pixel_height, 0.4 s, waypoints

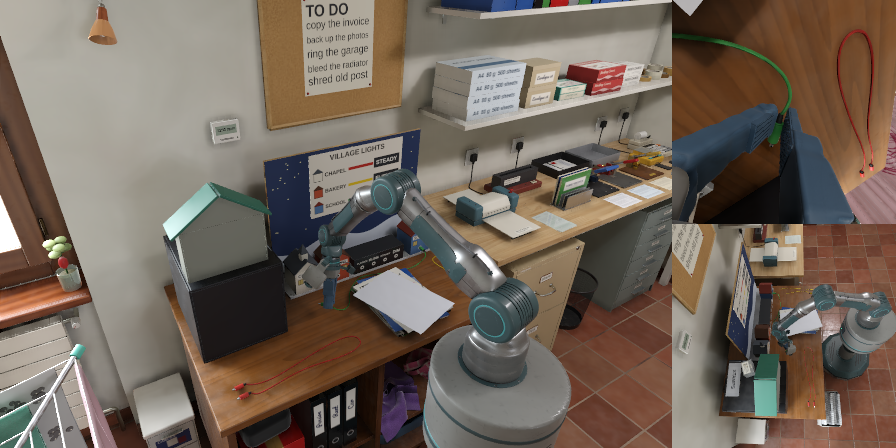R -35 1050 1247, -6 94 -34, -21 -35 -91, 9. Base. Camera 1106, 0 50 86, 100 1 0

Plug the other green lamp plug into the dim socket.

R327299059501578500497 B500500500
